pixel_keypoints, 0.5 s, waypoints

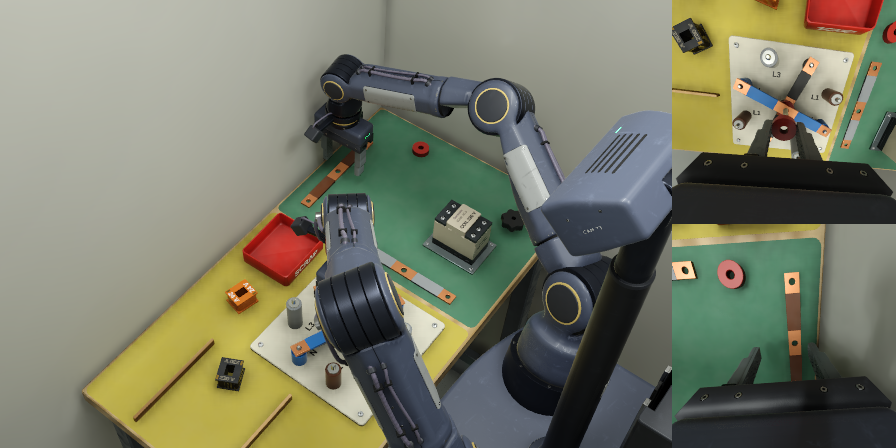R 15 -128 1895, 0 62 78, -81 -46 37, 67. L 19 126 1595, 1 62 78, 59 -64 50, 34. Base. Camera 1458, -1 -62 -78

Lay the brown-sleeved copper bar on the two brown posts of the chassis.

R507342500523418501490393500 L511549504515605499508617509 B500500500
